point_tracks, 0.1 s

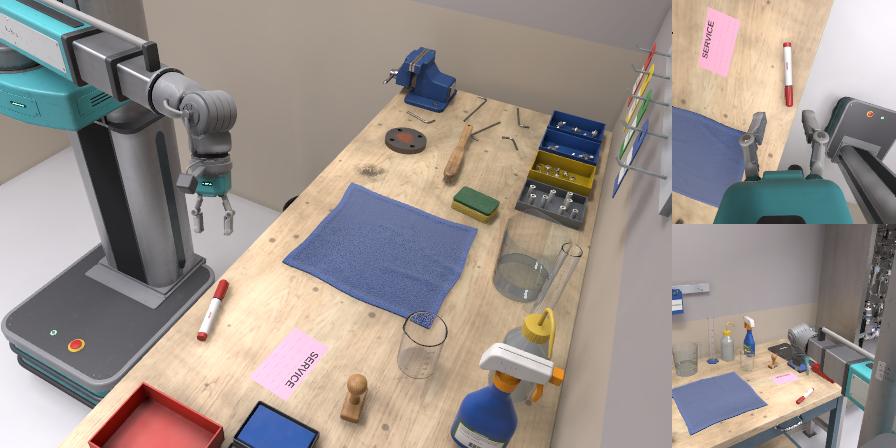R -211 7 901, -4 95 31, -99 -8 12, 40. Camera 767, 7 -76 -65
0: (209.9, 158.0, 0.863)
1: (229.4, 228.2, 0.897)
2: (196.0, 225.5, 0.904)

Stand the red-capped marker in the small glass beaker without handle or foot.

0: (211.6, 171.2, 0.883)
1: (230.5, 239.8, 0.915)
2: (197.7, 237.2, 0.922)
